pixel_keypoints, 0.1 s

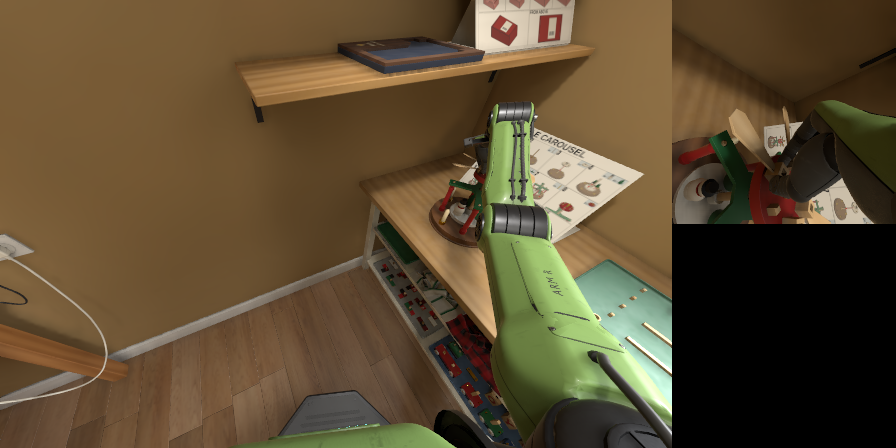R 460 -181 705, 36 66 66, 14 -73 66, 6, tips 15 31 125, 15 61 126, 6 44 68, -10 41 61. Base. Camera 642, 0 -68 -73

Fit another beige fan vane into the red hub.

R647360500645415504643410496m500500500r500500501 B500500500
